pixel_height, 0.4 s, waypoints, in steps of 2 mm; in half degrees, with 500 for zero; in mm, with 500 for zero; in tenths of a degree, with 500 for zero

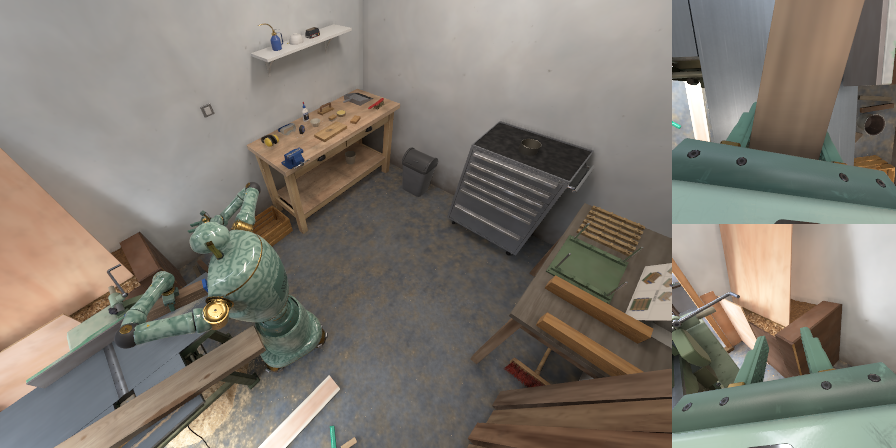R -1032 1253 1118, -98 17 -8, -8 1 100, 42. L -970 1282 615, -27 95 -14, -46 0 89, 55. Base. Camera 2236, -6 75 66, 100 8 0

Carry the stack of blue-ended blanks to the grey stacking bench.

R191227492500499500500 L171303479500499500490 B470480537
